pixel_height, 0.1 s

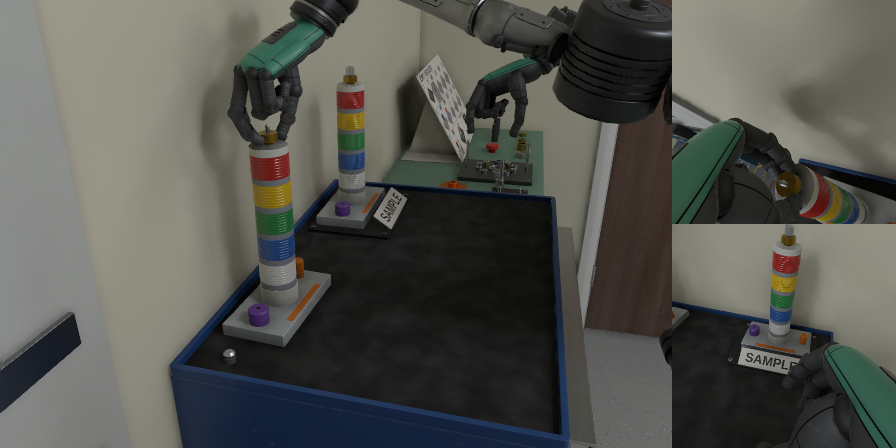R 271 290 1041, -20 87 -45, -91 0 41, 39, tips 15 9 125, 15 84 126, 6 44 74, -10 40 66, -21 39 59. L -88 201 730, -1 100 -1, 89 1 46, 18, tips 15 -33 123, 24 -65 125, 6 -66 125, -10 -41 63, -21 -39 57. Base. Camera 461, -1 41 91, 100 3 0

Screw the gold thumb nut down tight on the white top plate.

R492127171500500500501t500500500i500500500m500500499r500500500l500500500 L270130260500500500514t500510501i500494500m500494500r500500501l500500501
